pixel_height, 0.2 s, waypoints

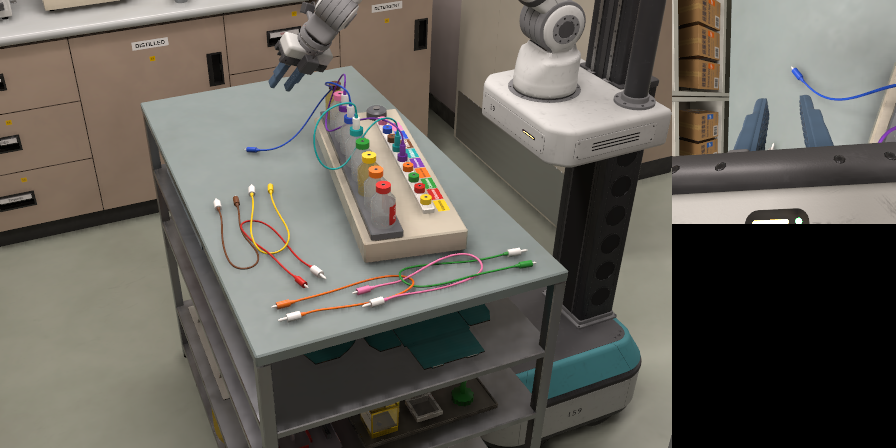R -137 738 1683, -56 80 22, 78 42 46, 30. Base. Camera 924, -1 55 84, 100 3 0

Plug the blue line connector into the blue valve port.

R272093157510479487500 B500500500
